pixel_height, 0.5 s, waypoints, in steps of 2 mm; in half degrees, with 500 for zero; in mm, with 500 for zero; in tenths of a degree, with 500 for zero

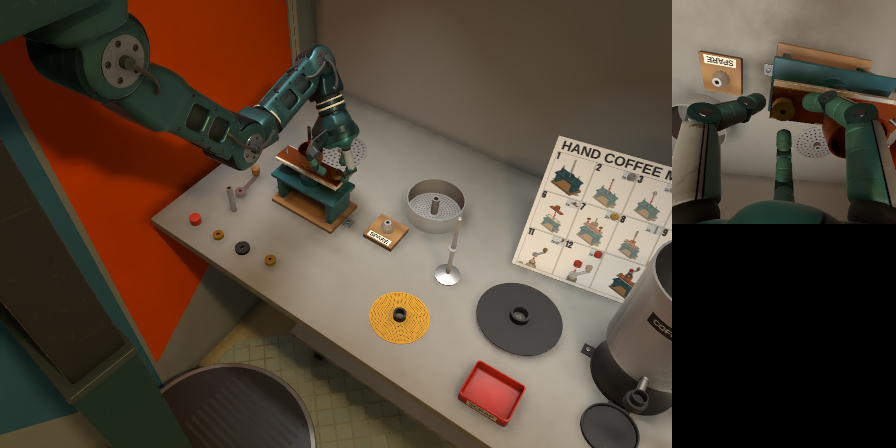R -16 860 919, 0 100 0, -54 0 84, 46, tips 0 -31 153, 27 16 152, -27 16 153. Base. Camera 1774, -2 75 66, 100 2 0

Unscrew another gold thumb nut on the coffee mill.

R336171452500504500493t500505500i496498500m505497500 B500500501
